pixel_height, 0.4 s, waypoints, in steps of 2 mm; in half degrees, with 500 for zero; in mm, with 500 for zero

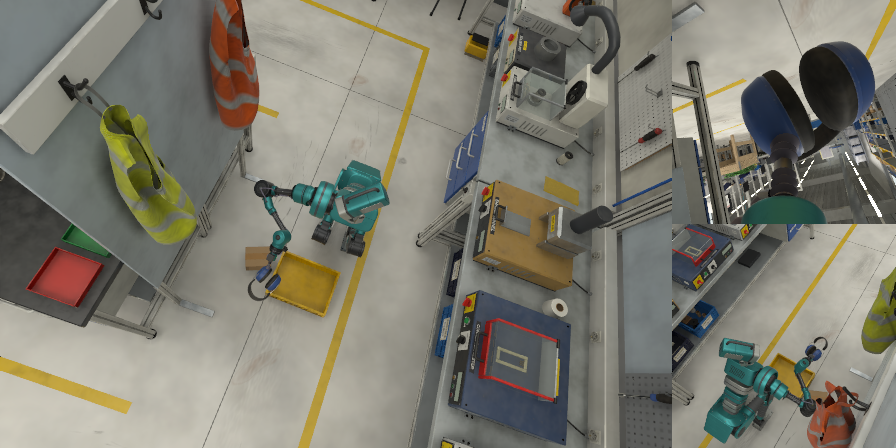R -20 1836 491, -32 60 -73, 88 -9 -46, 0. Camera 2356, 17 91 38, 98 -18 0

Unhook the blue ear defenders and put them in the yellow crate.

R283271200517481481500
